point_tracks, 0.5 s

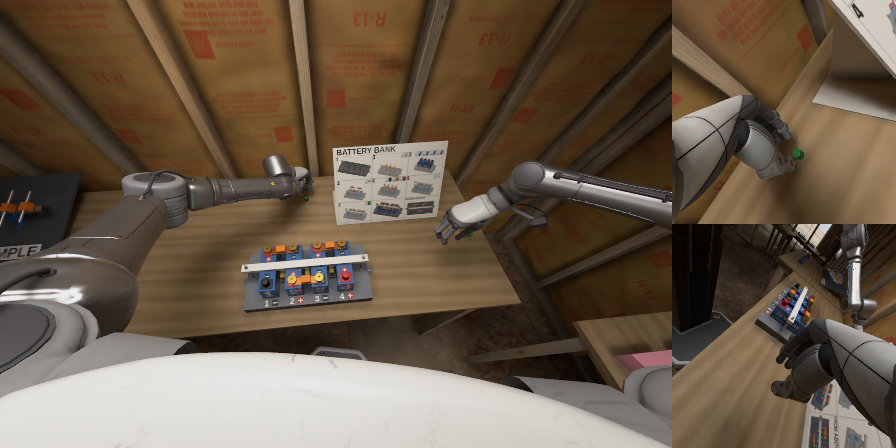R 342 40 662, 0 57 82, -99 9 -6, 28, tips 15 28 134, 26 72 136, 7 73 135, -11 44 71. L -132 -137 947, 0 58 82, -43 74 -52, 26, tips 15 -29 134, 26 -72 136, 7 -72 135, -11 -43 71. Base. Head 5 55. Camera 761, 0 -57 -82
0: (471.1, 212.0, 0.564)
1: (458.6, 235.9, 0.664)
2: (442.9, 237.4, 0.661)
3: (0.015, 0.028, 0.134)
4: (0.026, 0.072, 0.136)
5: (0.007, 0.073, 0.135)
6: (-0.011, 0.044, 0.071)
10: (300.2, 168.6, 0.849)
11: (301.1, 194.3, 0.935)
12: (306.5, 187.0, 0.959)
13: (0.015, -0.029, 0.134)
14: (0.026, -0.072, 0.136)
15: (0.007, -0.072, 0.135)
16: (-0.011, -0.043, 0.071)
base: (0.000, 0.000, 0.000)
head: (0.093, 0.961)

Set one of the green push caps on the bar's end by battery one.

0: (471.2, 212.2, 0.563)
1: (458.6, 236.0, 0.663)
2: (443.0, 237.5, 0.660)
4: (0.025, 0.072, 0.135)
10: (300.4, 170.5, 0.859)
11: (301.2, 195.5, 0.946)
12: (306.5, 188.3, 0.969)
13: (0.015, -0.030, 0.134)
14: (0.026, -0.071, 0.135)
base: (0.000, 0.000, -0.001)
head: (0.095, 0.961)
